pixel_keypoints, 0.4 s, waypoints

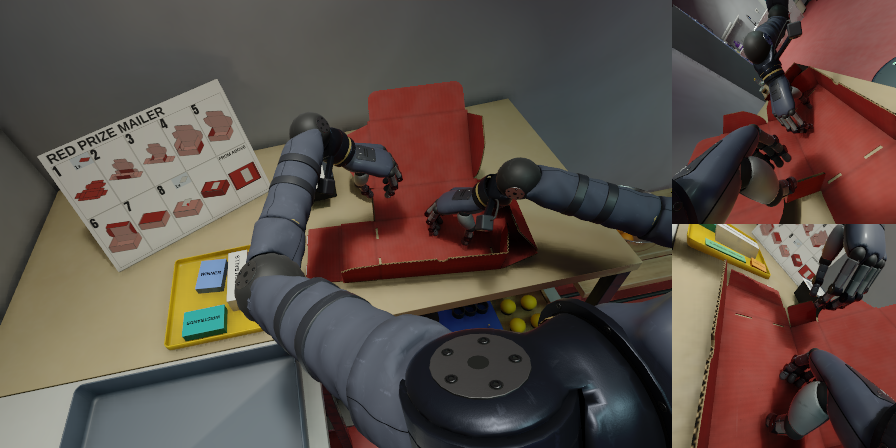R 249 23 904, 13 66 74, -83 -34 44, 51, tips 15 12 125, 21 77 125, 4 80 125, -12 81 122, -28 83 109. L 91 -68 876, 17 48 86, -98 13 12, 21, tips 15 -29 124, 21 -65 126, 4 -65 126, -13 -65 122, -28 -67 109. Base. Camera 739, -13 -65 -75

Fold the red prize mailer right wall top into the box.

R616465516629531512595512515t499503500i501510500m500503501r500500500 L533421543529470540552468535t500503500i500496500m500496500r500496500l500496500 B500500500
